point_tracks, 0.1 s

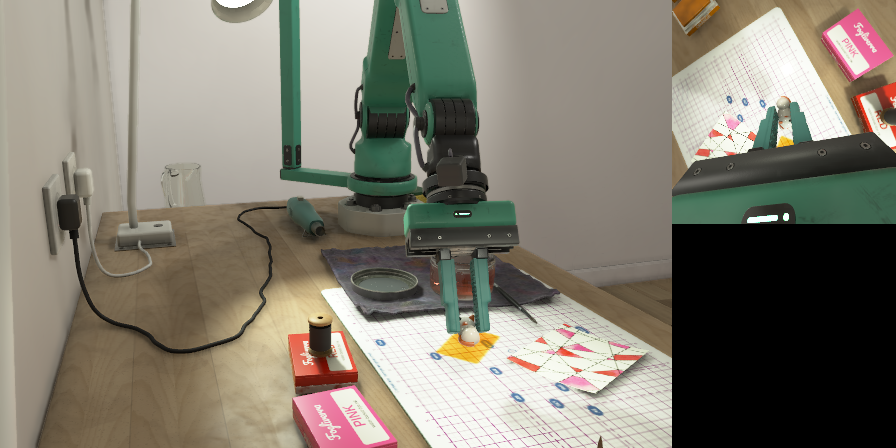R 134 99 614, 3 96 -27, -100 3 0, 18. Camera 1051, 0 -96 -28
0: (456.1, 207.4, 0.646)
1: (485.3, 319.3, 0.614)
2: (447.6, 320.6, 0.614)

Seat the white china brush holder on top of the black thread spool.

0: (417.6, 164.6, 0.646)
1: (438.3, 274.9, 0.612)
2: (403.9, 275.1, 0.614)
